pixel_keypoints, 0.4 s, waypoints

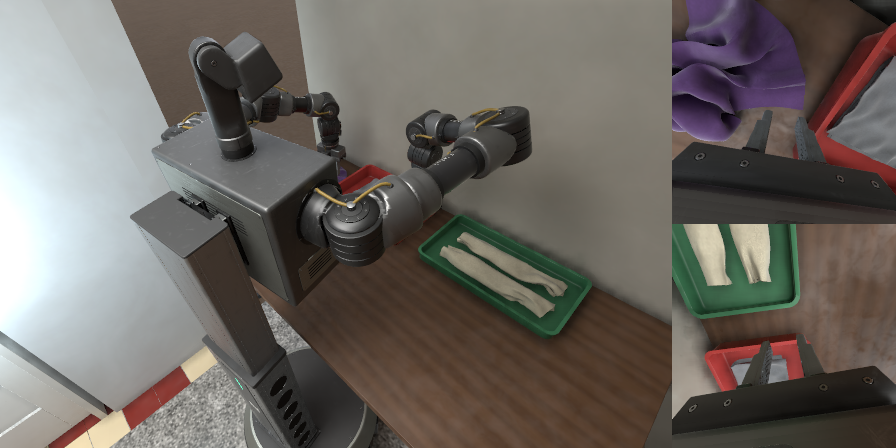R 265 -42 1123, 9 73 68, -67 55 -50, 35. L -10 -223 1483, 8 72 69, 81 36 -47, 33. Base. Camera 1755, -9 -72 -68

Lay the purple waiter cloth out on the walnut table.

R585433500 L496388507504427508493423504 B500500500
